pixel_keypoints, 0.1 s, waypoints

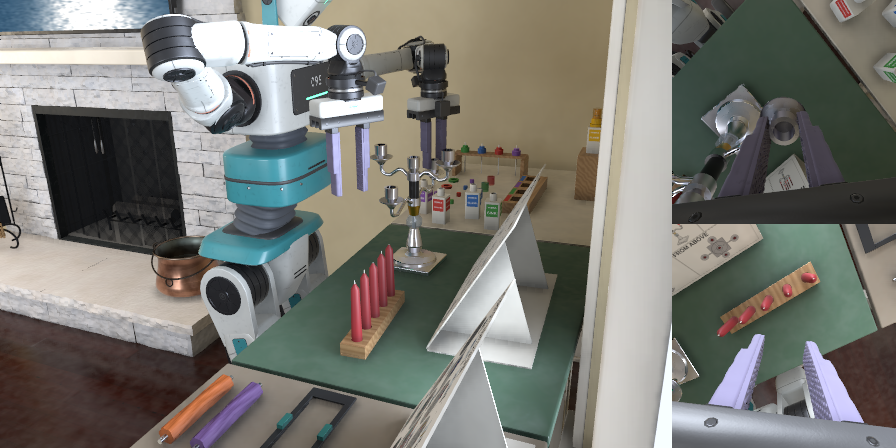R 26 -70 1218, 4 94 34, -88 20 -44, 44. L 246 -155 1643, 5 94 34, 86 -21 46, 30. Base. Camera 1426, -5 -94 -34

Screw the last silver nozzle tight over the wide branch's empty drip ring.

R510348499527438500498447500 L596337499607405497585409502 B500500500
